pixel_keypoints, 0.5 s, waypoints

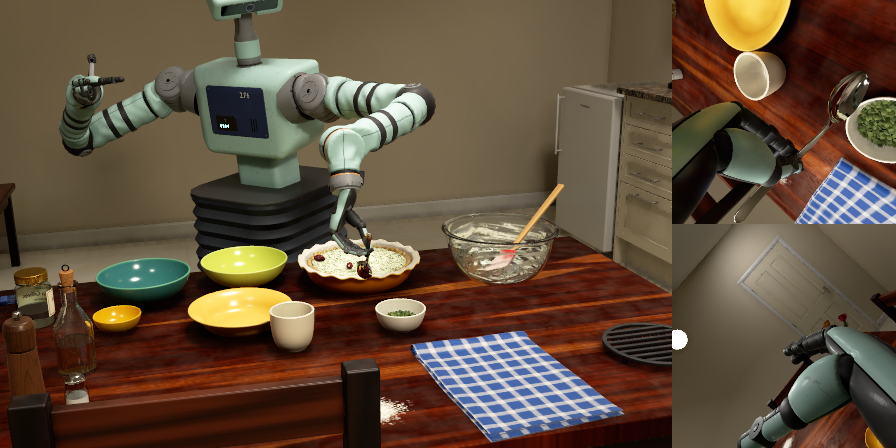R -516 -316 1807, 85 -5 -53, -51 24 -83, 81, tips 13 -10 103, 18 89 104, 3 90 105. L 58 47 1530, 67 72 -17, 74 -66 13, 0, tips 15 -36 104, 18 -45 106, 4 -44 105. Camera 1405, -3 -96 -28

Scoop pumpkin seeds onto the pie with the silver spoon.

R233298500285284500252290500 L495480520541521491533535490t502470483i497525487m501509495
